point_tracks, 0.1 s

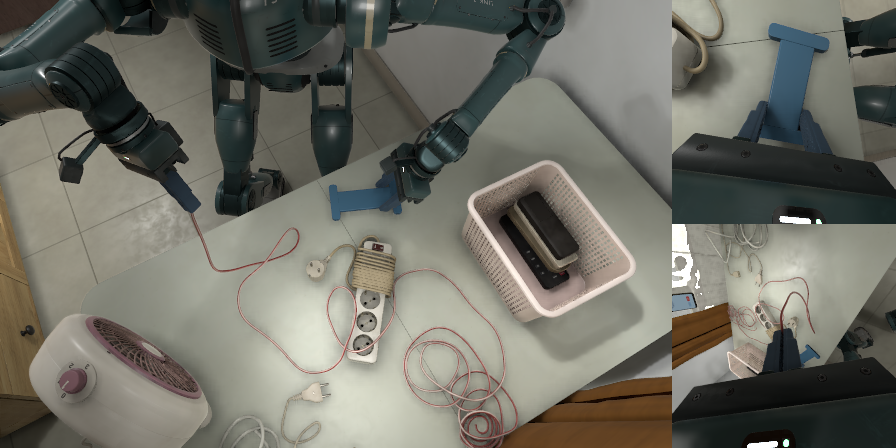R -213 -32 675, 38 66 65, -71 -24 66, 2. L 103 -62 1002, -46 41 79, -11 -91 40, 46. Camera 911, -1 -40 -92
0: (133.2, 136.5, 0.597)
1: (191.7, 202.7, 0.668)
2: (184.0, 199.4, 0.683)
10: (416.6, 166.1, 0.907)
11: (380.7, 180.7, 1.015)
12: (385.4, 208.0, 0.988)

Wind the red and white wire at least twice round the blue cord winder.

0: (134.5, 135.9, 0.598)
1: (195.9, 203.3, 0.661)
2: (187.0, 203.8, 0.673)
10: (416.6, 166.1, 0.907)
11: (381.1, 182.7, 1.013)
12: (385.0, 205.9, 0.990)
